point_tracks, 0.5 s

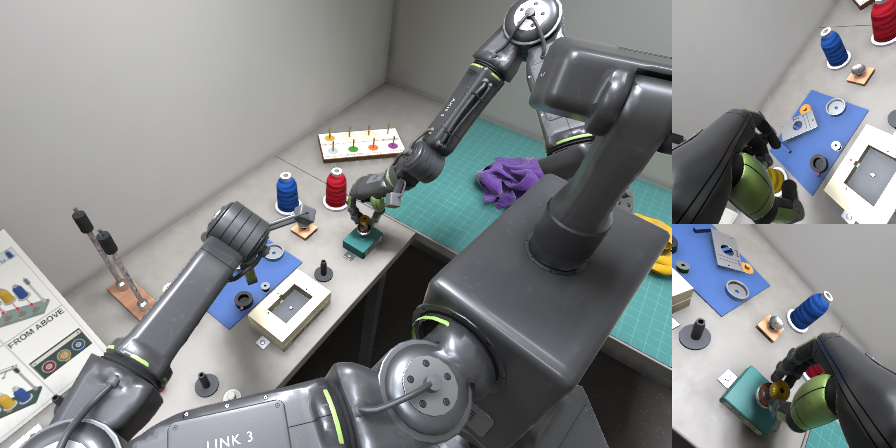R 68 -12 966, -1 68 73, -89 -34 31, 16, tips 14 31 124, 25 61 126, 6 62 125, -10 42 56, -22 41 51. L -164 73 741, -3 69 72, 45 66 -61, 25, tips 17 -20 106, 17 -75 107, 6 -44 74, -10 -40 66, -21 -39 60. Base. Camera 782, 2 -69 -73
0: (367.2, 178.7, 0.878)
1: (370.9, 220.4, 0.960)
2: (357.0, 215.2, 0.971)
3: (0.014, 0.031, 0.124)
4: (0.025, 0.061, 0.126)
5: (0.006, 0.062, 0.125)
6: (-0.010, 0.042, 0.056)
7: (-0.022, 0.041, 0.051)
10: (233.5, 216.9, 0.654)
11: (247.5, 272.8, 0.727)
12: (239.7, 255.0, 0.755)
13: (0.017, -0.020, 0.106)
14: (0.017, -0.075, 0.107)
15: (0.006, -0.044, 0.074)
16: (-0.010, -0.040, 0.066)
17: (-0.021, -0.039, 0.060)
base: (0.000, 0.000, 0.000)

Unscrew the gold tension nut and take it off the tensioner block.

0: (366.9, 177.0, 0.881)
1: (368.4, 217.4, 0.966)
2: (359.5, 218.4, 0.963)
3: (0.017, 0.050, 0.118)
4: (0.022, 0.050, 0.122)
5: (0.006, 0.053, 0.121)
7: (-0.021, 0.041, 0.052)
10: (233.8, 216.8, 0.654)
11: (247.7, 272.7, 0.727)
12: (239.9, 254.9, 0.754)
13: (0.016, -0.019, 0.106)
16: (-0.010, -0.041, 0.066)
17: (-0.021, -0.039, 0.059)
